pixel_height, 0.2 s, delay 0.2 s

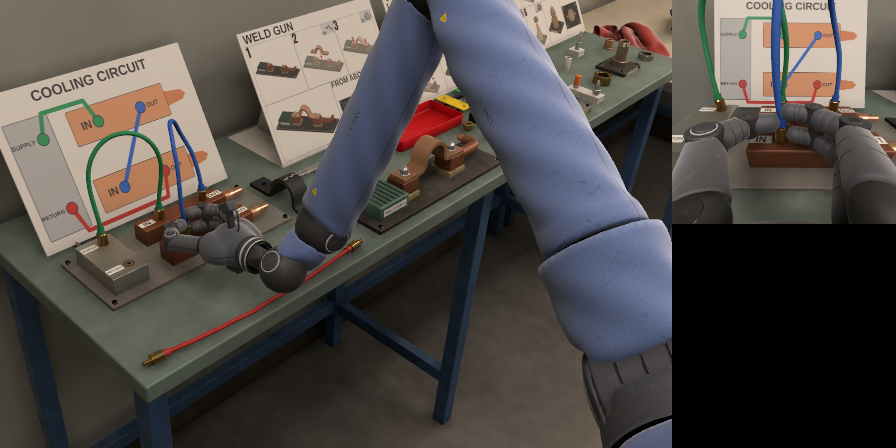R -237 781 1144, -71 14 69, 70 5 71, 4, tips 0 -17 159, 15 6 161, -15 14 160. Base. Camera 856, 3 56 83, 100 -5 0

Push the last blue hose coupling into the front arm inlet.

R184225063503500497496t500517489i500486492m500486492 B500500500
